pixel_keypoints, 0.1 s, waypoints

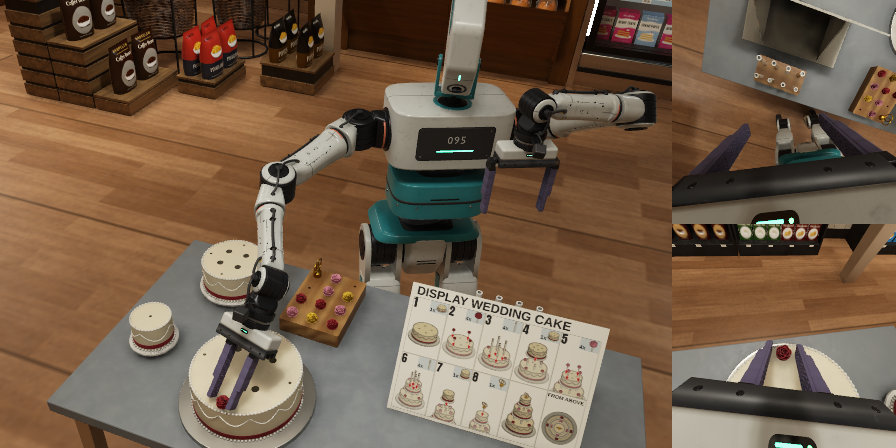R -235 359 1286, -39 92 5, -81 -37 45, 42. L 419 -43 1475, -4 81 59, -99 3 -12, 128. Base. Camera 1979, 4 -81 -59

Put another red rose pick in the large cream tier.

R408671495398761494376739495 L685406500 B501500500
